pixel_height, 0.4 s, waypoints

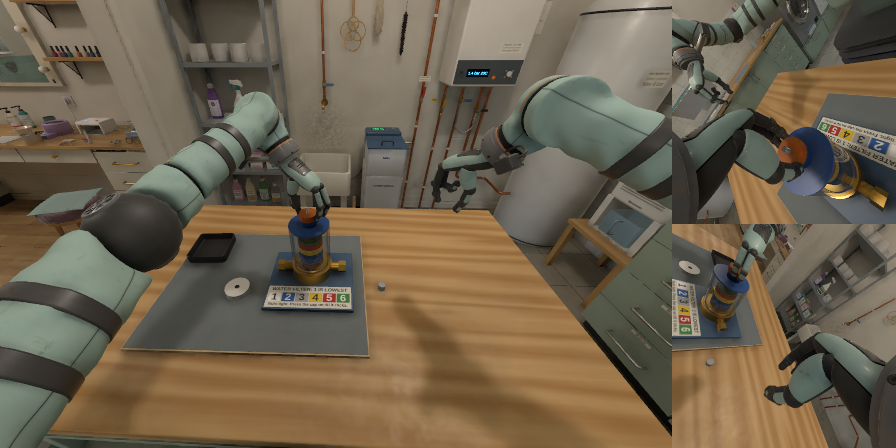R 209 248 408, 0 100 0, -55 0 83, 17, tips 12 19 104, 13 59 105, 5 37 62. L -59 296 443, 0 100 0, -91 0 41, 29, tips 13 -18 104, 18 -61 105, 3 -60 104. Base. Head 1 28. Camera 487, 0 59 81, 100 0 0

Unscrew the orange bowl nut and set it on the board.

R446201239500500500500t500501500i500501500m500500500 L307213191501451500481t506462483i499526490m501513496 B500500500
